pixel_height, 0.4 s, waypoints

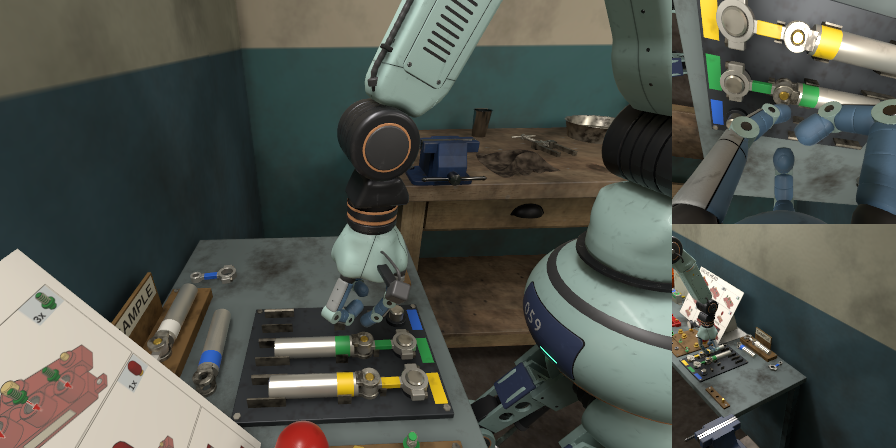R 39 351 368, -1 100 0, -96 -1 27, 10, tips 0 -1 147, 17 10 109, -16 9 109. Base. Camera 432, 0 48 88, 100 1 0

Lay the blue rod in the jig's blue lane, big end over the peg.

R365316081500500500629t500419500i553531538m447531538
